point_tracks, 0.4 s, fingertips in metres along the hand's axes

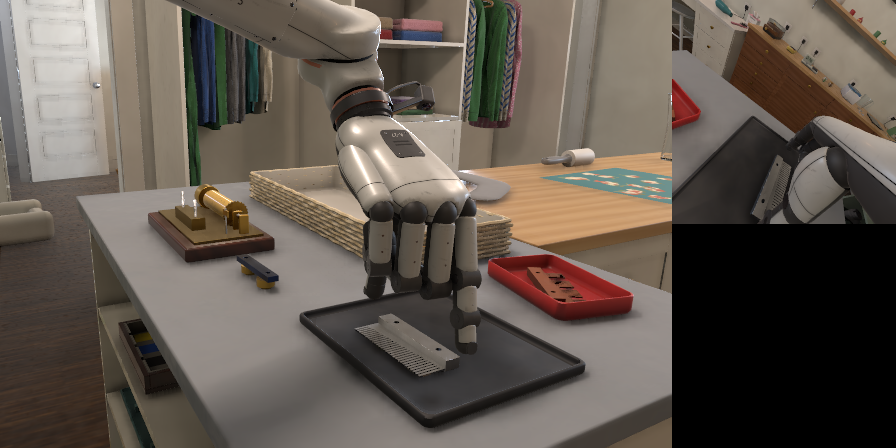R 82 84 596, -3 97 25, 51 23 -83, 88, tips 21 -8 177, 21 141 178, 9 62 106, -14 57 94, -30 55 84. Camera 287, 2 -97 -26
0: (422.7, 189.8, 0.566)
1: (384.6, 287.6, 0.641)
2: (450.9, 324.4, 0.551)
3 thumb: (0.021, -0.008, 0.177)
4 index: (0.021, 0.141, 0.178)
5 middle: (0.009, 0.062, 0.106)
6 ring: (-0.014, 0.057, 0.094)
7 little: (-0.030, 0.055, 0.084)

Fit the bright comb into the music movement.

0: (420.5, 211.9, 0.575)
1: (383.9, 305.4, 0.651)
2: (447.5, 344.7, 0.561)
5 middle: (0.009, 0.062, 0.105)
